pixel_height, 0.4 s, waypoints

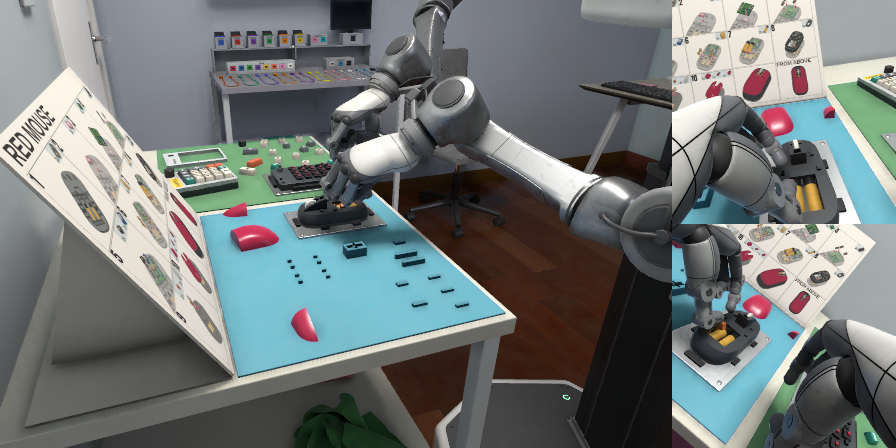R 31 304 893, -11 99 -13, -86 -16 -49, 20, tips 16 26 122, 17 76 123, 7 47 80, -11 43 71. L 14 316 751, -34 87 35, 85 12 51, 6, tips 17 -35 122, 19 -67 124, 7 -47 80, -11 -43 71. Base. Camera 363, 0 44 90, 100 0 0

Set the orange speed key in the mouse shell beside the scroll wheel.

R351163058500500500501t500500500i500500500m499500500r500500499 L343204033500500500499t500499500i500501500m500500500r500500500 B500500500
